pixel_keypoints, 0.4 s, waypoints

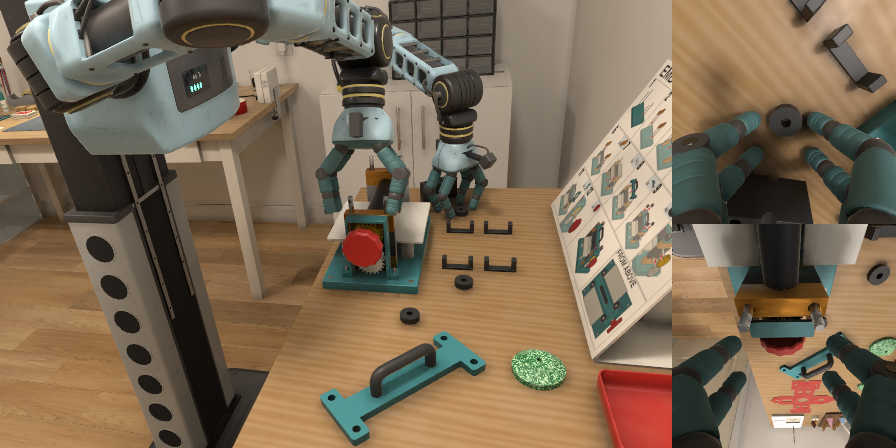R 39 -28 717, 0 99 10, 96 3 -27, 72, tips 18 -44 131, 19 44 131, -19 44 131, -19 -44 131. L 232 -37 980, 10 88 46, -86 31 -41, 39, tips 18 27 131, 19 -28 131, -19 -27 131, -19 28 131. Base. Camera 1257, -10 -88 -46

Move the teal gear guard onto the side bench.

R527367515504491512551493521t500511500i500488500m500489500r500511500 L618384501605478500630463502i500499501m500500500r500500500 B500500500
